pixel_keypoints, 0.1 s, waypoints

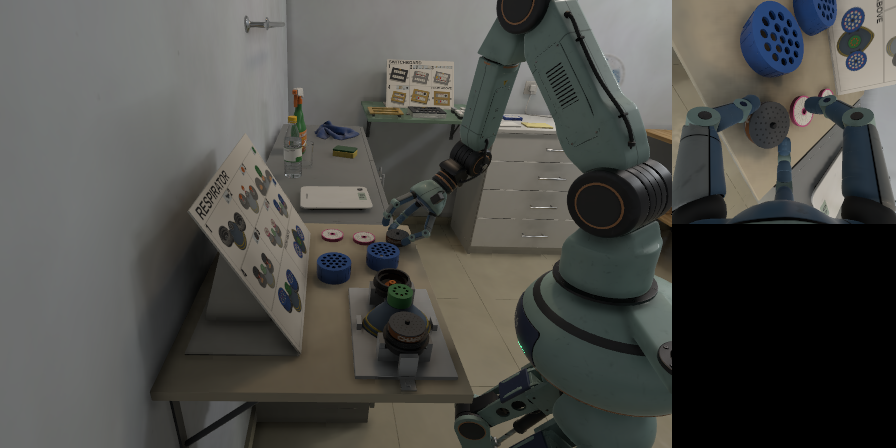R 148 14 981, -71 70 9, -59 -67 45, 61, tips 0 -39 147, 30 18 146, -35 21 147. Base. Camera 499, 3 -89 -46

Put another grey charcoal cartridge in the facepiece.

R594447482569513484548484481t500502499i501500500m502496499 B499500500
